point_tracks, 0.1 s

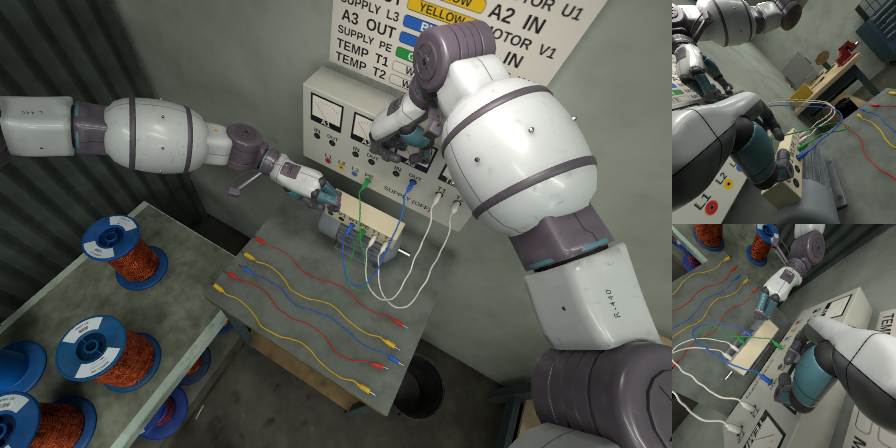R 147 -132 680, 41 46 79, -82 -20 54, 7, tips 24 39 134, 26 78 135, 8 55 93. L -17 -39 815, 55 49 68, -75 -8 66, 7, tips 24 -39 133, 26 -78 135, 9 -54 93. Base. Camera 879, 8 -53 -85
0: (389.7, 118.3, 0.585)
1: (411.7, 160.2, 0.672)
2: (399.8, 159.0, 0.687)
3: (0.024, 0.039, 0.134)
4: (0.026, 0.078, 0.135)
5: (0.008, 0.055, 0.093)
10: (298.2, 179.6, 0.733)
11: (324.2, 207.3, 0.824)
12: (332.0, 207.8, 0.806)
13: (0.024, -0.039, 0.133)
14: (0.026, -0.078, 0.135)
15: (0.009, -0.054, 0.093)
base: (0.000, 0.000, 0.000)

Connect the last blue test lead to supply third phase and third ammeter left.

0: (391.5, 124.1, 0.581)
1: (412.9, 166.1, 0.668)
2: (401.0, 164.4, 0.683)
5: (0.008, 0.055, 0.092)
10: (293.7, 181.5, 0.732)
11: (319.6, 208.8, 0.824)
12: (327.6, 209.1, 0.807)
14: (0.026, -0.077, 0.135)
